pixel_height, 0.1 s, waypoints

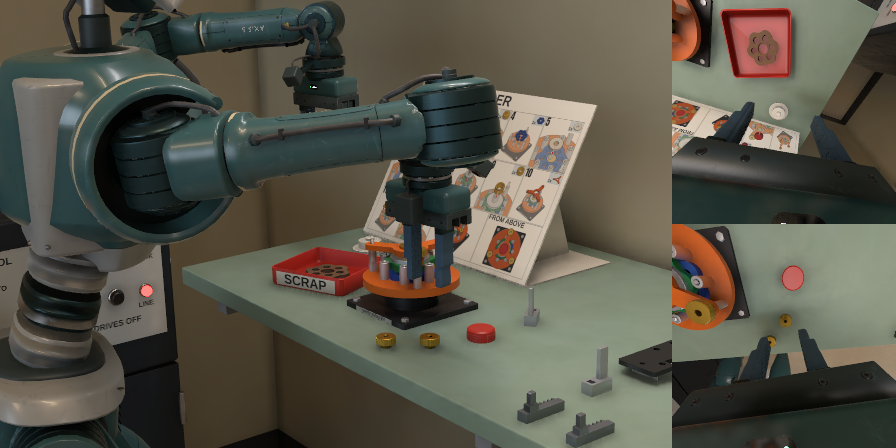R 106 451 1403, 0 100 1, 67 1 -74, 41. L -26 362 1808, 1 100 0, -66 0 75, 80. Base. Camera 554, -1 26 97, 100 4 0

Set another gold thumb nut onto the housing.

R428313047499415499500 L327149192 B500500500
